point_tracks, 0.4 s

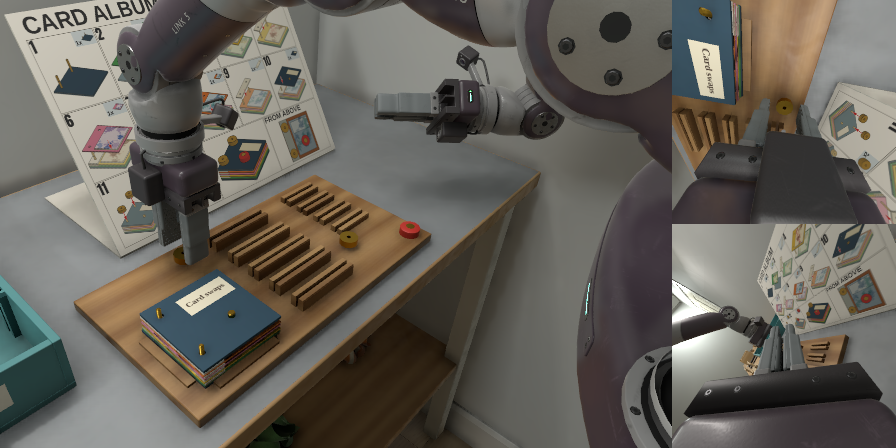R 67 -164 749, -99 -1 -11, -11 14 98, 8. L -183 22 642, -7 81 58, -76 -42 50, 40. Base. Camera 450, 7 -81 -59
0: (465.9, 108.2, 0.762)
1: (384.9, 102.1, 0.736)
2: (381.0, 109.2, 0.763)
10: (171.5, 152.0, 0.573)
11: (167.0, 230.3, 0.657)
12: (197.9, 252.2, 0.627)
base: (0.000, 0.000, 0.000)

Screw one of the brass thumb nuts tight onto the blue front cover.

0: (465.7, 108.1, 0.762)
1: (384.8, 102.0, 0.735)
2: (380.7, 109.3, 0.763)
10: (172.1, 163.9, 0.581)
11: (167.6, 239.6, 0.666)
12: (198.1, 261.7, 0.636)
